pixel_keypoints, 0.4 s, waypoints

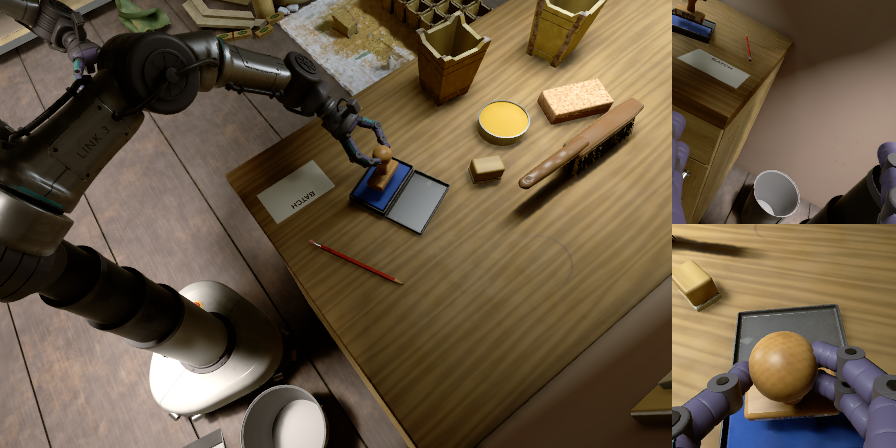R 69 -114 650, 77 60 22, -53 79 -32, 23, tips 0 -18 96, 8 16 97, -8 16 97. L -395 -254 706, 70 68 -21, -66 51 -55, 83, tips 0 50 96, 8 -49 97, -8 -49 97. Camera 628, -10 -45 -89

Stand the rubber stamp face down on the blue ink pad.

R486330518545394520537413528t500518492i500485494m500486494 L236223500
